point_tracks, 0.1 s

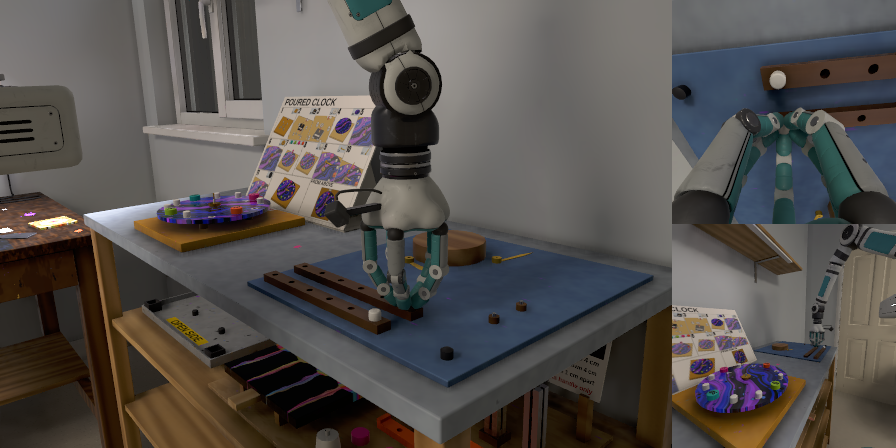R 88 86 700, 4 97 24, 37 -24 90, 11, tips 0 -13 147, 13 -4 147, 8 11 147, -8 11 147, -13 -4 147. Base. Camera 295, -4 -97 -24
0: (404.8, 198.0, 0.671)
1: (402.8, 297.1, 0.686)
2: (409.3, 288.2, 0.714)
3: (0.000, -0.013, 0.147)
4: (0.013, -0.004, 0.147)
5: (0.008, 0.011, 0.147)
6: (-0.008, 0.011, 0.147)
7: (-0.013, -0.004, 0.147)
base: (0.000, 0.000, 0.000)

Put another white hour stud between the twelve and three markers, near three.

0: (404.1, 190.7, 0.670)
1: (403.4, 288.5, 0.690)
2: (407.5, 282.9, 0.708)
3: (0.000, -0.003, 0.142)
4: (0.001, -0.001, 0.140)
5: (0.000, -0.001, 0.140)
6: (-0.001, 0.001, 0.140)
7: (0.000, 0.000, 0.140)
